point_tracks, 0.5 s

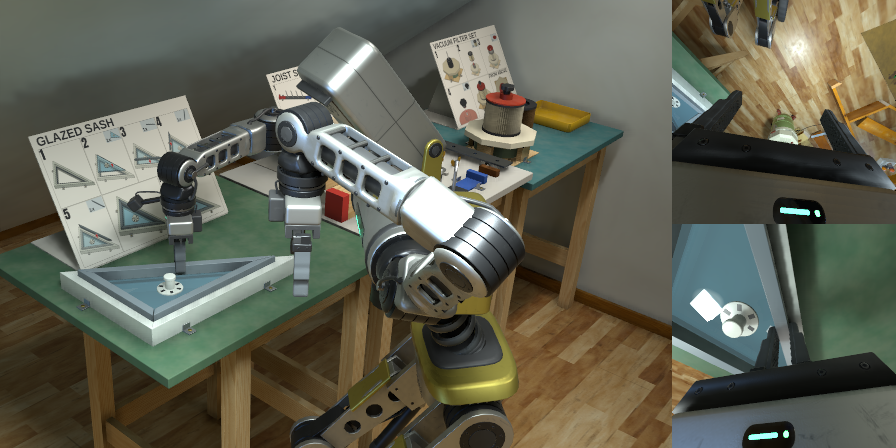R -320 81 1699, -6 89 45, -24 -45 86, 16. L -53 60 1184, -6 89 45, 8 45 -89, 110. Base. Camera 906, 6 -89 -45
0: (177.5, 209.7, 1.646)
1: (179.6, 266.6, 1.684)
2: (178.2, 258.2, 1.715)
10: (301.1, 188.5, 1.130)
11: (299.8, 288.8, 1.126)
12: (296.2, 243.4, 1.241)
base: (0.000, 0.000, 0.000)

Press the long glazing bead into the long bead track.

0: (176.8, 207.4, 1.644)
1: (180.0, 267.6, 1.671)
2: (177.6, 253.0, 1.724)
10: (300.6, 188.1, 1.130)
11: (299.4, 288.4, 1.126)
12: (295.8, 243.1, 1.241)
